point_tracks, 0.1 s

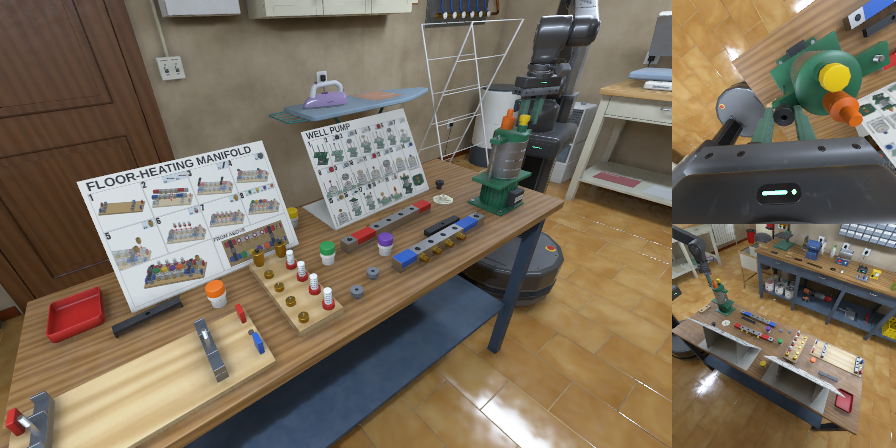R 571 -309 950, 4 85 52, -99 12 -12, 28. Base. Camera 1297, -4 -85 -52
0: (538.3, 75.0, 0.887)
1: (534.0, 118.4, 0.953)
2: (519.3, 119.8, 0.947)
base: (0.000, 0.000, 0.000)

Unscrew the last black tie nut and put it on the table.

0: (538.3, 74.9, 0.887)
1: (528.4, 118.3, 0.956)
2: (524.8, 119.6, 0.945)
